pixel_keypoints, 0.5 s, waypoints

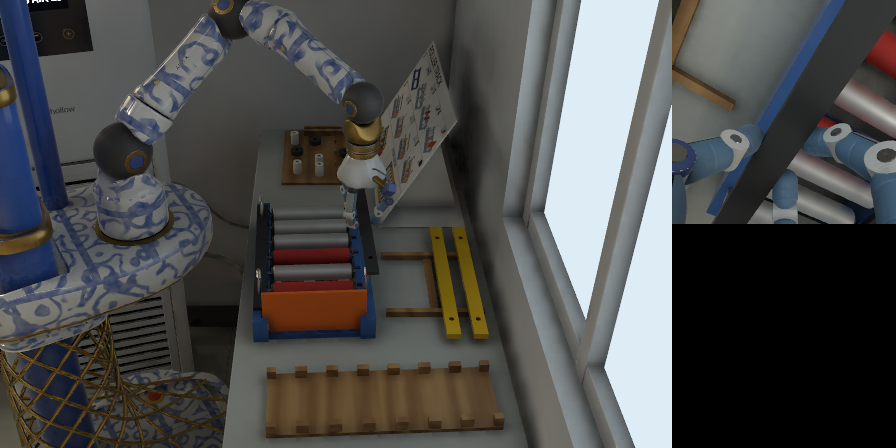R 48 -12 1655, 0 81 58, -100 3 -4, 28, tips 0 -24 147, 18 11 146, -18 11 146. Base. Camera 1071, 0 -82 -57

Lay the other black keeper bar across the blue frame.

R522414506529491506511491507t500506498i499495499m500495499 B500500500
